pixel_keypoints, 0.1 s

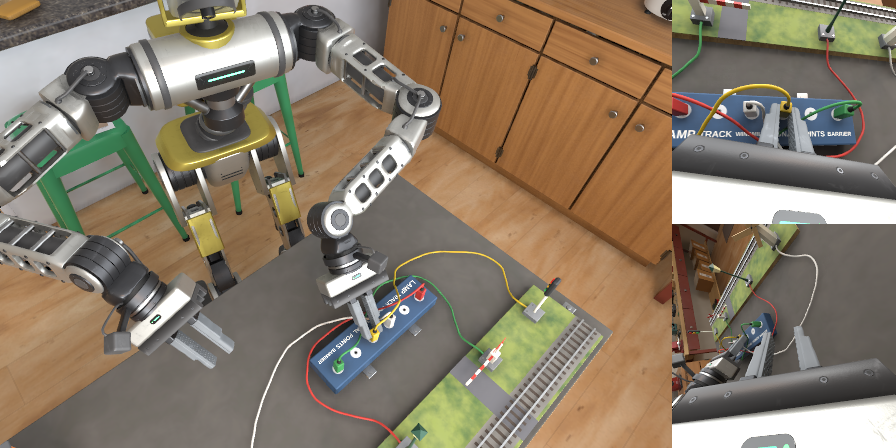R -178 191 674, 66 66 36, -74 65 18, 28. L 61 184 794, 34 92 20, -85 40 -36, 13. Base. Camera 780, 3 -63 -78

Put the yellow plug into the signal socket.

R317617500 L511562500522663496544643503 B500500500
